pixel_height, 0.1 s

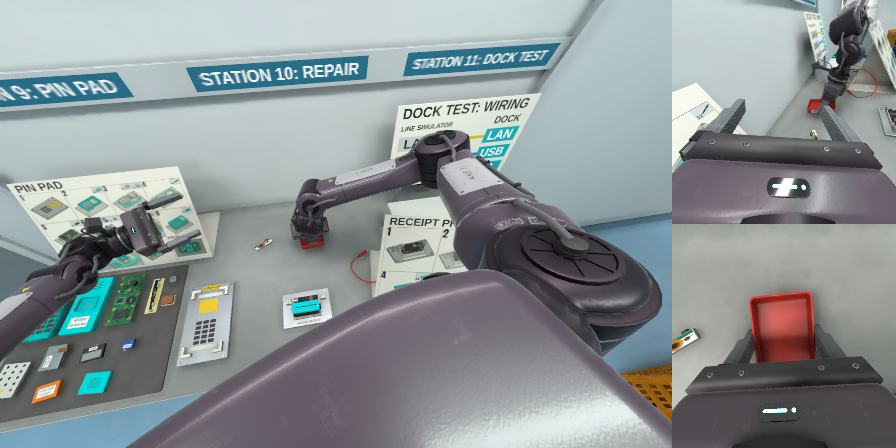R -88 667 414, -10 91 41, 97 0 24, 79. L -395 477 350, 81 7 59, 55 28 -79, 110. Base. Camera 689, 0 83 56, 100 0 0

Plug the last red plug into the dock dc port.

R309232017500500500493 L184214212500500500500 B500500500
